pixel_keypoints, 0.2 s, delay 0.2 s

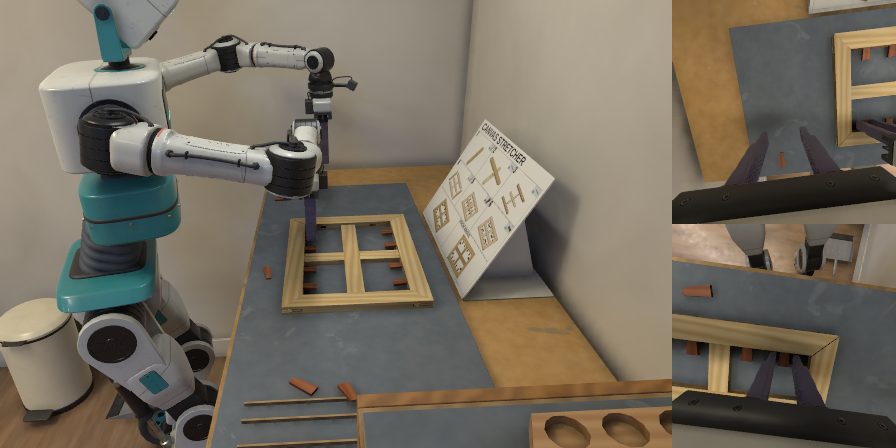R -61 21 1265, 2 89 45, -2 -45 89, 30. L -34 -195 1421, 3 89 45, 7 44 -89, 58. Base. Camera 613, -3 -89 -45

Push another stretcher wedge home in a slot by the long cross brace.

R472437493474511493474497494 B500500500
